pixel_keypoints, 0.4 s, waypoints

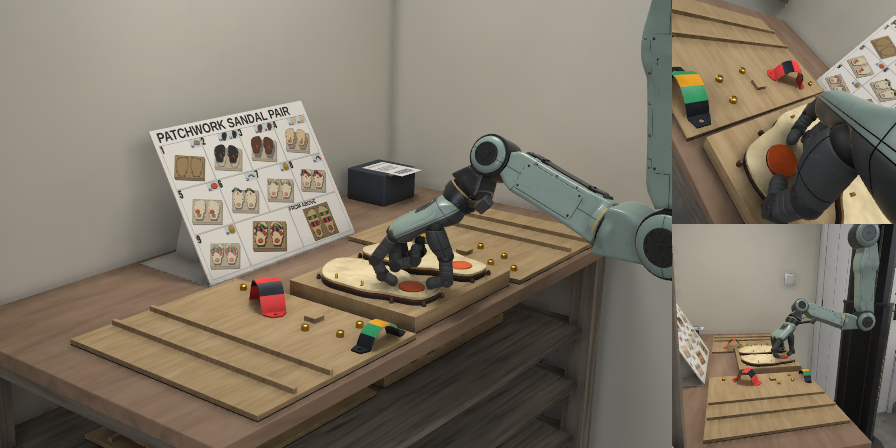R 127 108 1802, -5 97 25, -98 -9 16, 30, tips 22 22 129, 22 89 131, 8 55 76, -13 51 67. Base. Camera 673, 1 -96 -29

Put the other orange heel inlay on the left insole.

R579482500587586500561583500t500504500i500498499m500498513r500498513 B500500500
